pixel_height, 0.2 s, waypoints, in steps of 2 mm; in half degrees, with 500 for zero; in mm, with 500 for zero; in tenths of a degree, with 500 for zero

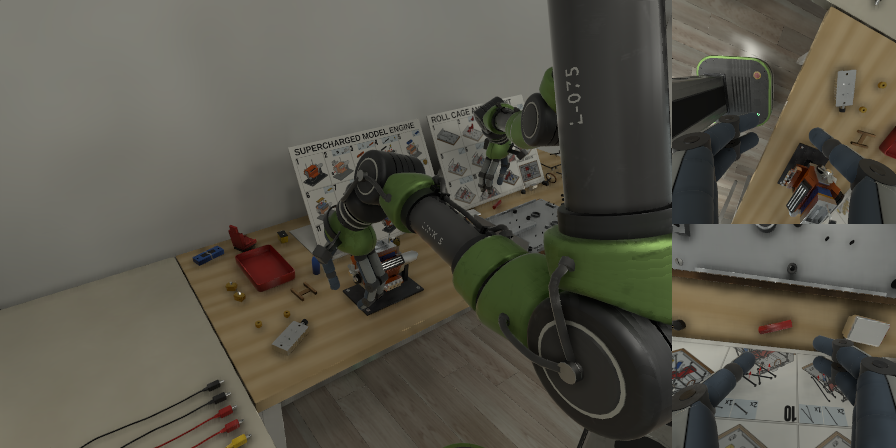R 458 568 1212, 0 100 -1, -72 -1 -69, 59, tips 0 -39 146, 12 38 147, -12 38 147. L 11 469 595, 0 100 0, -76 0 65, 51, tips 0 35 145, 12 -33 147, -12 -34 147. Base. Camera 1421, -1 50 87, 100 3 0

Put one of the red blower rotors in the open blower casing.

R498187420501504500501t500500500i500500500m500500500 L349289476500500500499t500500500i500500500m500500500 B500500500
